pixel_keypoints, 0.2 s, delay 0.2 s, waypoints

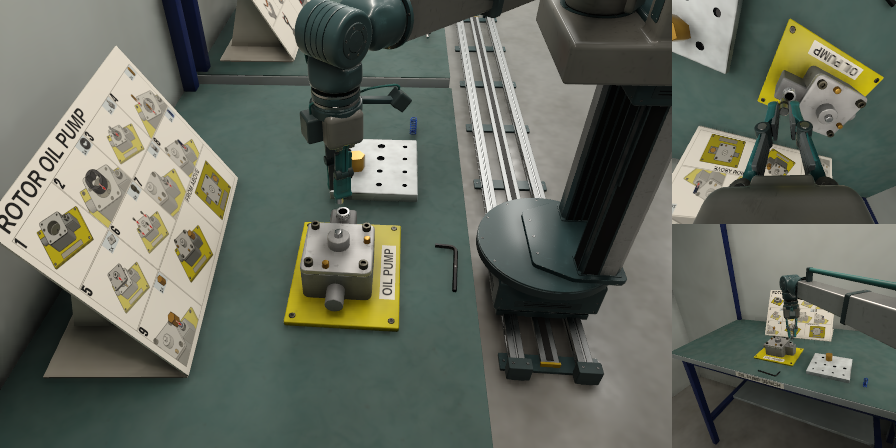R 5 -59 810, 3 74 67, 38 61 -70, 12. Base. Camera 1477, -3 -74 -67

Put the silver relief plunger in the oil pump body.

R502345500503444495507455506 B500500500
